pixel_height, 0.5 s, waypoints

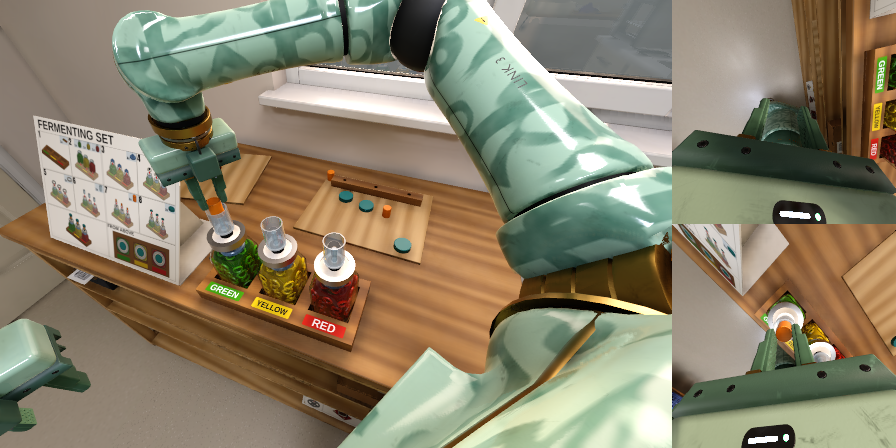R -209 284 345, -11 99 12, 76 0 65, 22. L -321 350 70, -12 98 12, 71 0 71, 40. Base. Head -40 45. Camera 518, 0 71 71, 100 0 0

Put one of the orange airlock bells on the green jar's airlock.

R213201226500500500496 B500500500
